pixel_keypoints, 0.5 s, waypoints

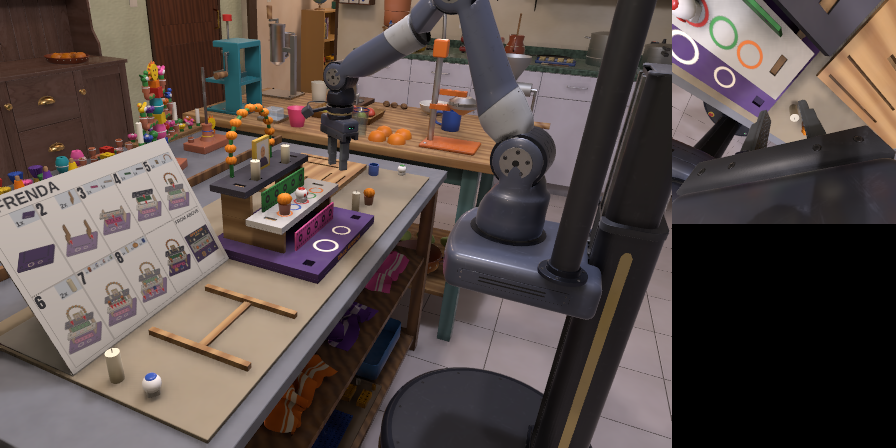R 4 -161 1316, -4 90 43, -53 -39 76, 43. Base. Camera 595, 4 -90 -44

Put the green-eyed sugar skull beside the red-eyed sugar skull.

R531338592530405588526394591 B500500500
